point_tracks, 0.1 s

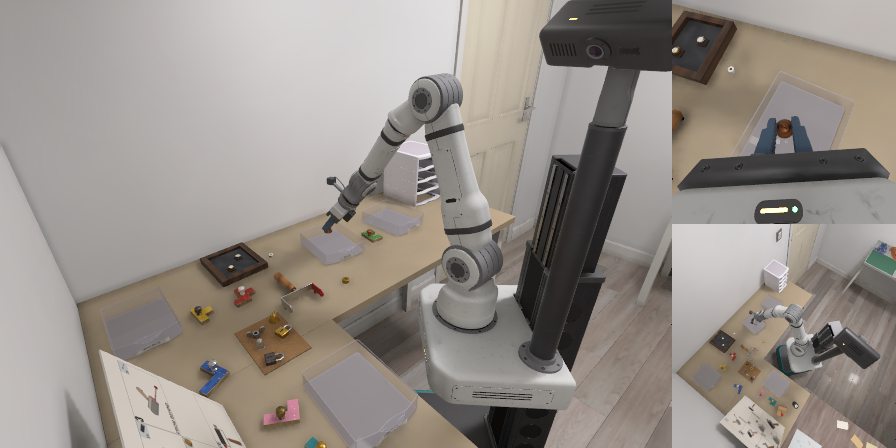R -28 7 1287, -50 61 62, 45 -42 79, 21. Base. Camera 1489, -4 -89 -46
0: (344.8, 202.8, 1.213)
1: (324.2, 227.4, 1.271)
2: (329.7, 222.4, 1.303)
base: (0.000, 0.000, 0.000)

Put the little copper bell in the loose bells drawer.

0: (345.9, 204.2, 1.222)
1: (326.9, 227.2, 1.289)
2: (329.6, 224.7, 1.305)
